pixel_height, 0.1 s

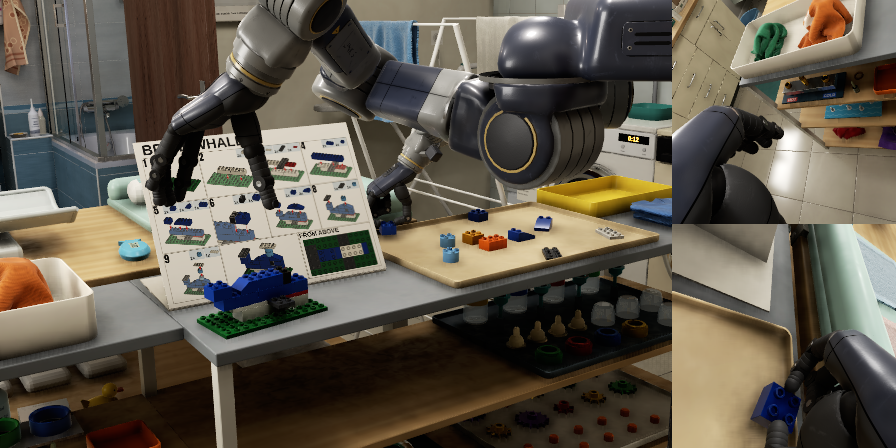R 97 463 1749, 2 100 0, -99 2 -11, 15, tips 17 25 107, 17 67 108, 7 43 64, -10 41 57, -22 41 52. L -130 195 892, 0 100 0, 92 0 -39, 96, tips 15 12 123, 21 -106 124, 4 -106 125, -13 -107 122, -28 -104 102. Base. Camera 487, -1 25 97, 100 3 0

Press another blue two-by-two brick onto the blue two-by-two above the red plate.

R388214052501501500485t501513495i502487494m500501499r500501499l500500500 L220194292500500500500 B500500500
